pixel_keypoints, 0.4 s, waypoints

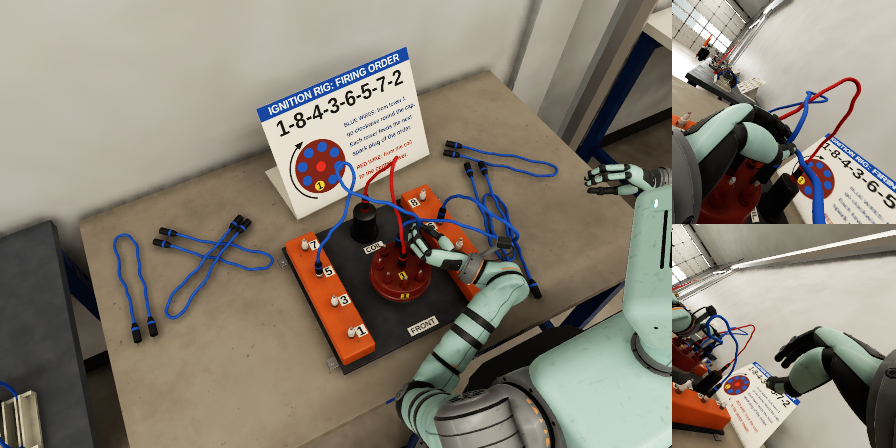R 527 -79 1024, -85 16 50, -51 -51 -69, 22, tips 12 22 104, 20 57 105, 5 57 105. L 173 6 1021, -44 -75 49, 89 -28 36, 1, tips 13 -36 103, 20 -50 105, 6 -49 105. Base. Camera 1052, -3 -56 -83

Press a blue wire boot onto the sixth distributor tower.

R821423500755451502752432498t500500500i500500500m500501500 L613577509585506507579509509t501488495i499508497m499506497
